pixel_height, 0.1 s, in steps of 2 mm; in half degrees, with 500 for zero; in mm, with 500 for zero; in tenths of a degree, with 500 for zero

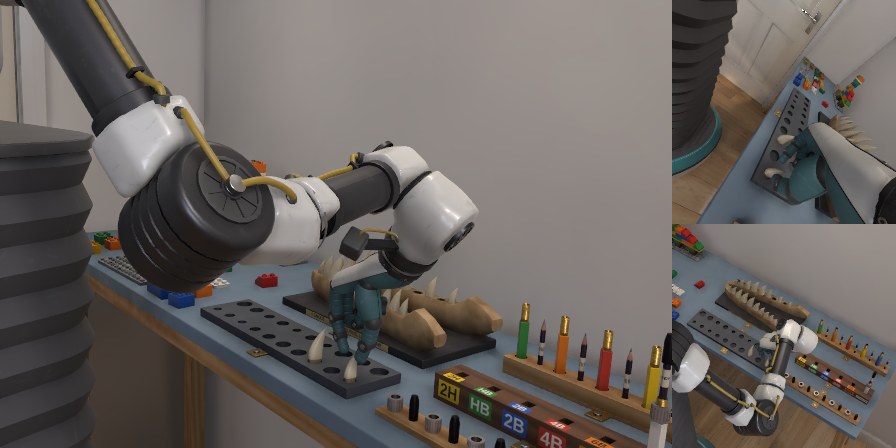R 36 338 883, -3 100 4, -61 -5 79, 8, tips 15 30 124, 15 63 125, 6 44 74, -10 41 66, -22 39 60. Base. Camera 1195, 1 20 98, 100 -4 0

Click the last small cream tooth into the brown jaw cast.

R351358421500501500496t500504500i500495500m500500500r500500499l500500500 B500500500
